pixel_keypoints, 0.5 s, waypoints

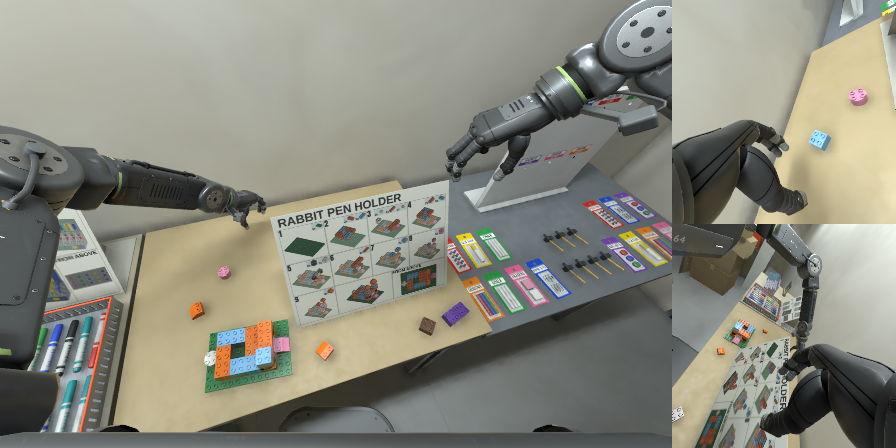R 218 -77 416, 0 62 79, -100 -5 4, 51, tips 13 8 105, 20 71 105, 6 71 105, -8 34 55, -18 33 50. L -232 -17 767, 0 63 78, -44 70 -57, 52, tips 12 -7 104, 19 -71 105, 5 -71 105, -8 -34 55, -18 -33 50. Base. Head 0 52. Camera 701, 0 -62 -79

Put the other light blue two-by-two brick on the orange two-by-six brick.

R681309503665425502615422502t500500500i501501500m500500500r500500500l501500499 L438449580442507568447477575t500499500i501499501m500500500r500500500l500500500 E501501
